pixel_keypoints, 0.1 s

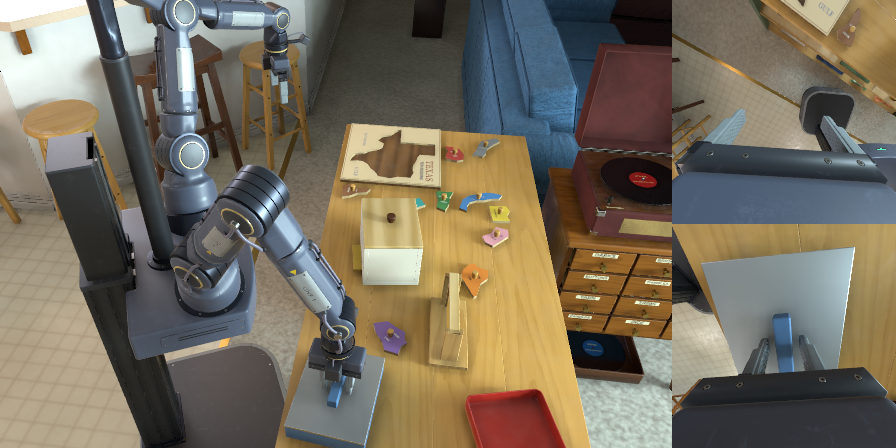R 3 346 1262, 0 76 65, 97 17 -19, 43. L -172 -405 1777, 0 76 65, 31 62 -72, 110. Base. Camera 1145, 0 -76 -65

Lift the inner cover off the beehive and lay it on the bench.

R501687499 L440243500448314500438285500 B500500500
